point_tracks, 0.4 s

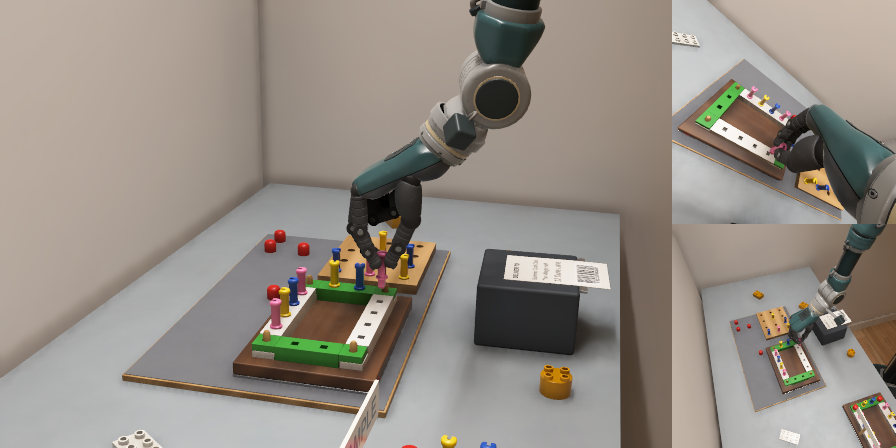R 53 36 951, -2 94 34, -96 -11 25, 0, tips 15 39 124, 23 54 125, 6 53 125, -10 43 56, -22 41 51. Base. Camera 443, 0 -95 -33
0: (387.0, 150.8, 0.911)
1: (391.0, 255.9, 0.949)
2: (373.5, 253.7, 0.954)
3: (0.015, 0.039, 0.124)
4: (0.023, 0.054, 0.125)
5: (0.006, 0.053, 0.125)
6: (-0.010, 0.043, 0.056)
7: (-0.022, 0.041, 0.051)
base: (0.000, 0.000, 0.000)

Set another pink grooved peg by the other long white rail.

0: (386.8, 166.1, 0.917)
1: (390.7, 270.0, 0.954)
2: (373.4, 267.8, 0.959)
3: (0.016, 0.046, 0.122)
4: (0.023, 0.050, 0.123)
5: (0.006, 0.050, 0.123)
6: (-0.010, 0.042, 0.056)
7: (-0.022, 0.042, 0.051)
